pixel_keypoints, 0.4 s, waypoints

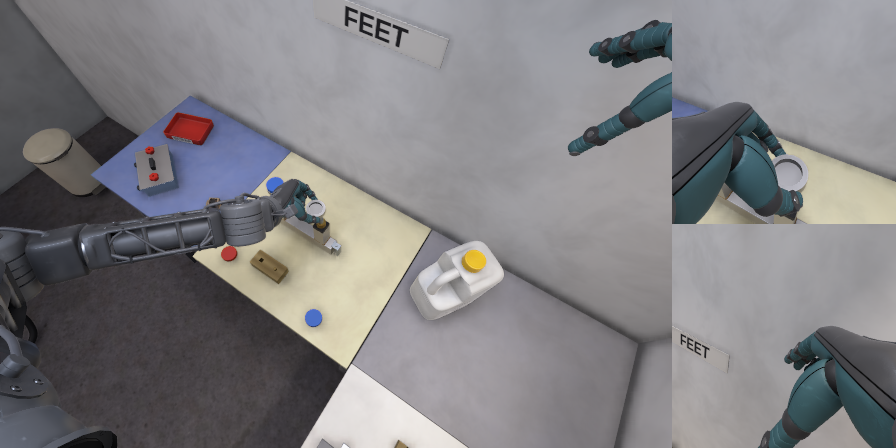R 287 -141 367, -29 0 96, 31 -95 9, 96, tips 15 -12 123, 21 106 124, 4 106 125, -13 107 122. L -51 -37 776, 59 32 74, 11 88 -47, 25, tips 14 -18 124, 14 -73 125, 6 -44 63, -10 -42 56. Camera 1675, 0 -47 -89

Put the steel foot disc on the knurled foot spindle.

R888225501 L445446517481484520481468511t502480496i503519495m500500500r500500500
